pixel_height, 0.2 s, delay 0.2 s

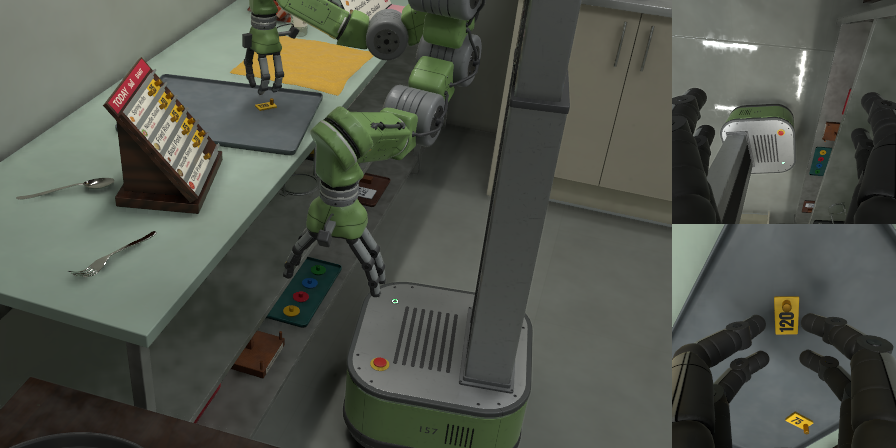R -141 863 1895, -1 100 -1, 50 0 -87, 29, tips 18 -23 146, 18 23 147, -18 22 146, -18 -22 146. L 32 837 1106, 0 100 0, -96 0 28, 126, tips 18 74 147, 18 -74 147, -18 -74 147, -18 74 147. Base. Camera 927, 2 56 83, 100 -4 0

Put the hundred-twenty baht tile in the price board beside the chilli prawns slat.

R263084064501500500497t500502500i500497500m500498500r500502500 L334273090500500500500 B500500500
